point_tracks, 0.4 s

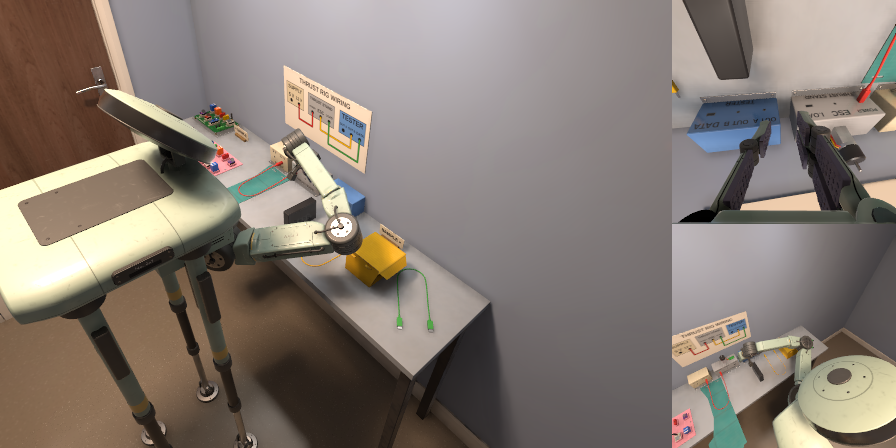R -71 -163 1553, 23 37 90, -67 -61 42, 33. Base. Camera 1044, 5 -74 -67
0: (306.2, 161.8, 1.445)
1: (320.4, 182.4, 1.541)
2: (311.0, 174.2, 1.564)
base: (0.000, 0.000, 0.000)

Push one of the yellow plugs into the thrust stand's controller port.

0: (330.2, 167.3, 1.417)
1: (336.3, 197.6, 1.491)
2: (326.9, 190.0, 1.519)
